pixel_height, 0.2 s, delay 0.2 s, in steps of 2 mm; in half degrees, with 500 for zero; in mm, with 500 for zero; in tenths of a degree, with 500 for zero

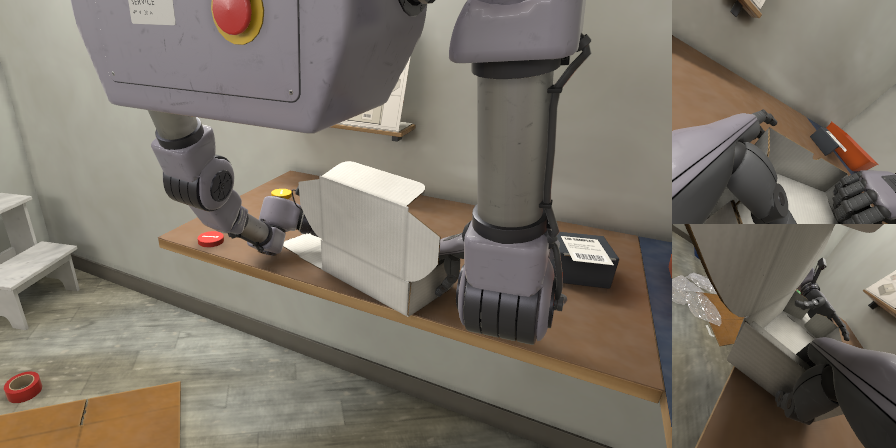R 212 507 782, 0 100 1, -72 0 69, 4, tips 15 46 121, 22 64 125, 5 65 126, -12 64 120, -31 63 109. L 84 469 942, 76 24 -60, -61 -7 -79, 96, tips 10 37 106, 29 -132 104, 5 -103 125, -19 -133 102, -45 -125 81. Base. Camera 1350, 1 42 91, 100 -2 0

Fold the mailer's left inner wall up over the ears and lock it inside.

R441288420500475501496t505525486i499483494m500497499r500496498l495499500 L360239440500475500500t500500500i500500501m500501500r500501500l500500500 B500500500
